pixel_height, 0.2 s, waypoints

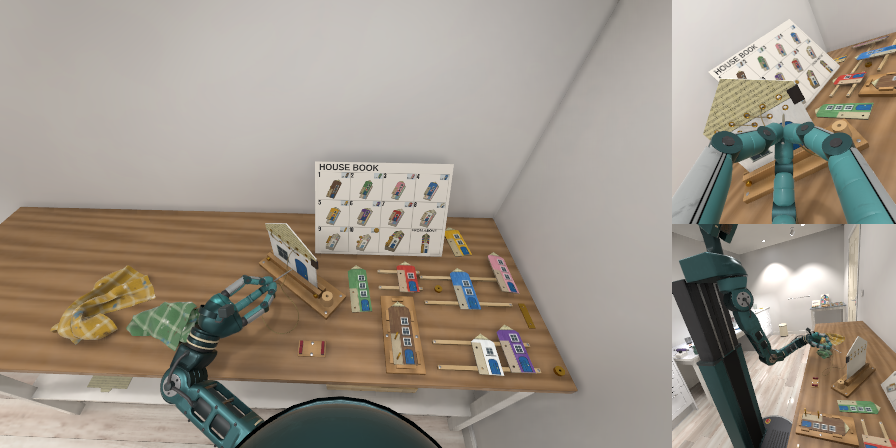R -159 579 353, 69 11 71, 30 86 -42, 0, tips 0 -9 153, 6 4 152, -7 4 151. Base. Camera 755, 0 72 69, 100 0 0

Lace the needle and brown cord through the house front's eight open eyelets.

R273282170500500500500t500506498i492496496m504497499 B500500500
